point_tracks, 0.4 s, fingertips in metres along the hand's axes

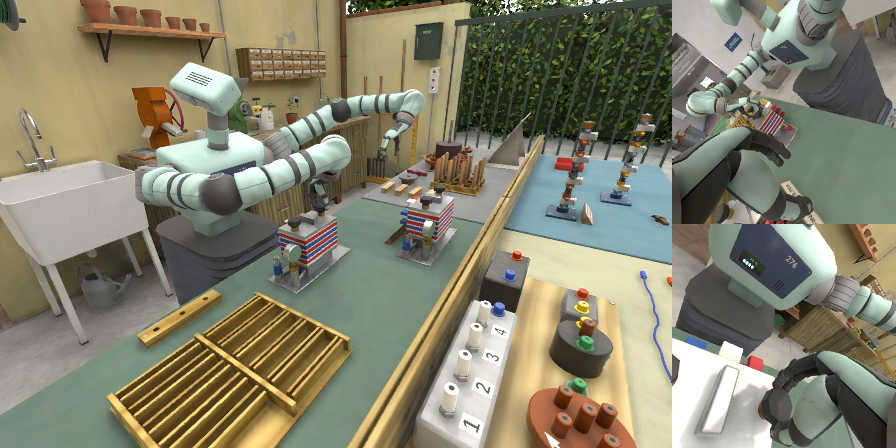R -50 -55 938, 4 90 43, -43 -38 82, 31, tips 0 16 102, 22 57 104, 8 62 106. L 203 -256 1164, 3 90 44, 75 -31 58, 48, tips 13 -9 104, 20 -70 105, 5 -70 105. Base. Camera 537, -3 -90 -44
0: (315.6, 165.1, 0.886)
1: (321.6, 207.4, 0.918)
2: (315.0, 201.8, 0.959)
3 thumb: (0.000, 0.016, 0.102)
4 index: (0.022, 0.057, 0.104)
5 middle: (0.008, 0.062, 0.106)
10: (391.2, 120.1, 1.111)
11: (395.6, 152.2, 1.183)
12: (383.7, 155.5, 1.144)
13 thumb: (0.013, -0.009, 0.104)
14 index: (0.020, -0.070, 0.105)
15 middle: (0.005, -0.070, 0.105)
base: (0.000, 0.000, 0.000)

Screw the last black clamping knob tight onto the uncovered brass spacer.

0: (316.3, 165.5, 0.887)
1: (323.6, 208.9, 0.909)
2: (314.5, 201.0, 0.969)
3 thumb: (0.009, 0.007, 0.103)
4 index: (0.021, 0.072, 0.104)
5 middle: (0.006, 0.073, 0.105)
10: (391.4, 120.3, 1.112)
11: (395.9, 152.4, 1.184)
12: (383.9, 155.7, 1.145)
